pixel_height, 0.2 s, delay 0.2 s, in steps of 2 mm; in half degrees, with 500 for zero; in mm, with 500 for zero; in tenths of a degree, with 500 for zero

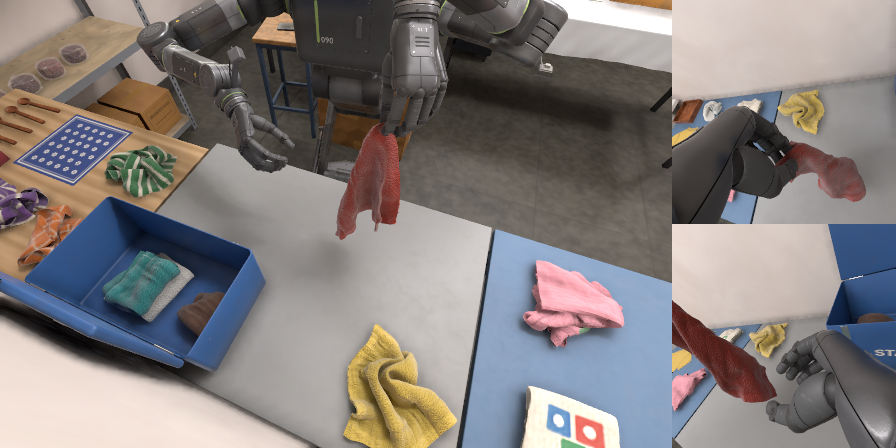R -115 492 508, 86 46 -22, -25 0 -97, 34, tips 15 22 125, 21 71 125, 4 72 126, -12 72 122, -27 74 109. L 81 327 403, -15 99 3, -18 -5 98, 2, tips 19 -42 122, 21 -60 125, 3 -58 125, -12 -54 121, -28 -56 109. Base. Camera 1514, 0 84 54, 100 0 0

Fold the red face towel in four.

R284151511500500500501t500500500i500499500m500500500l500500500 L387121594500500500498t498488495i499511496m500504498r500500500 B500500500
